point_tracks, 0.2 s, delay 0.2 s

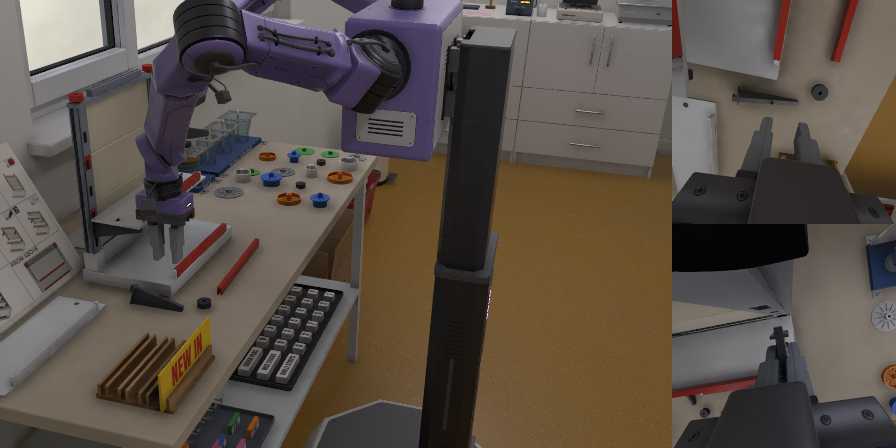R -354 -205 1673, -33 82 47, 28 -39 88, 11. L -316 56 1408, -3 91 41, 96 14 -23, 27. Base. Camera 1521, 3 -91 -41
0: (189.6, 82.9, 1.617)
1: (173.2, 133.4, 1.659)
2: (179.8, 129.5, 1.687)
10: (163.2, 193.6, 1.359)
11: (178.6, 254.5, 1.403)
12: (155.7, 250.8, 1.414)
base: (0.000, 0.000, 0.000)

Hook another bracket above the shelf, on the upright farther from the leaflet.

0: (188.5, 83.2, 1.618)
1: (173.2, 132.9, 1.666)
2: (177.4, 130.4, 1.683)
10: (163.3, 193.5, 1.359)
11: (178.7, 254.5, 1.403)
12: (155.8, 250.8, 1.414)
